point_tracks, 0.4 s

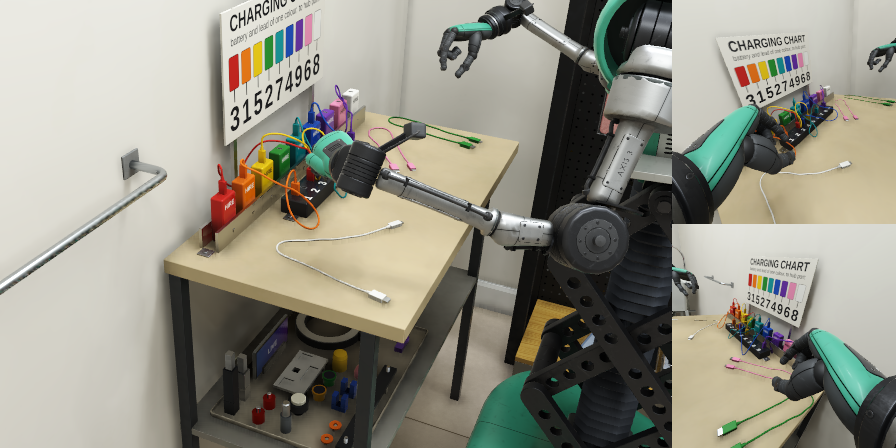R 262 -351 1802, -34 94 -9, -88 -35 -31, 12, tips 15 28 124, 15 66 126, 7 43 74, -10 40 66, -21 39 60. L 22 -83 1313, 16 39 91, 53 74 -41, 8, tips 15 -31 125, 15 -64 125, 6 -44 74, -10 -40 66, -21 -39 60. Base. Camera 744, 4 -87 -50
0: (468.1, 18.8, 1.813)
1: (456.8, 70.3, 1.807)
2: (445.0, 64.5, 1.798)
3: (0.015, 0.028, 0.124)
4: (0.015, 0.066, 0.126)
5: (0.007, 0.043, 0.074)
6: (-0.010, 0.040, 0.066)
7: (-0.021, 0.039, 0.060)
10: (337.4, 136.6, 1.205)
11: (353.1, 178.5, 1.308)
12: (344.1, 166.4, 1.319)
13: (0.015, -0.031, 0.125)
14: (0.015, -0.064, 0.125)
15: (0.006, -0.044, 0.074)
16: (-0.010, -0.040, 0.066)
17: (-0.021, -0.039, 0.060)
base: (0.000, 0.000, 0.000)

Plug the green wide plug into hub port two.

0: (467.5, 18.5, 1.809)
1: (456.3, 70.2, 1.804)
2: (444.3, 64.4, 1.794)
5: (0.007, 0.044, 0.074)
10: (335.9, 138.7, 1.202)
11: (351.9, 180.2, 1.305)
12: (342.9, 168.0, 1.317)
14: (0.015, -0.063, 0.126)
base: (0.004, 0.068, 0.000)
